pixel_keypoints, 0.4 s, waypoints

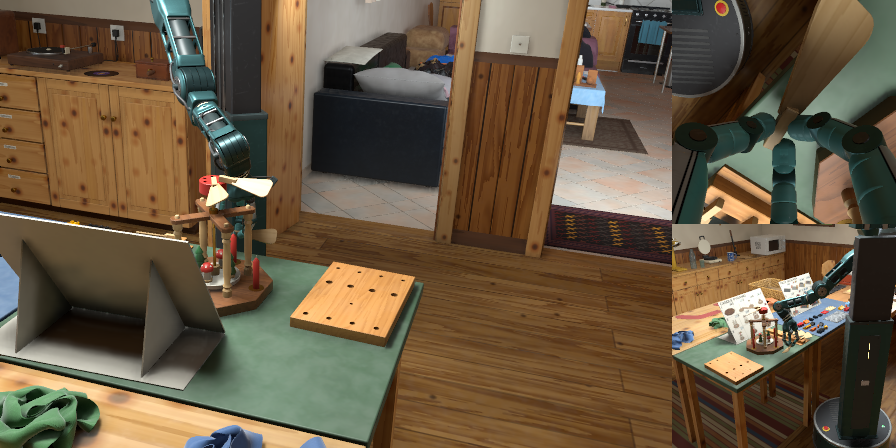R -242 18 1643, -7 92 39, -4 39 -92, 11, tips 0 -16 152, 10 6 151, -11 6 151. Base. Camera 1502, 5 -92 -38

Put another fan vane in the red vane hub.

R409413484411482481406485489t500508496i496498498m502499499 B500500500
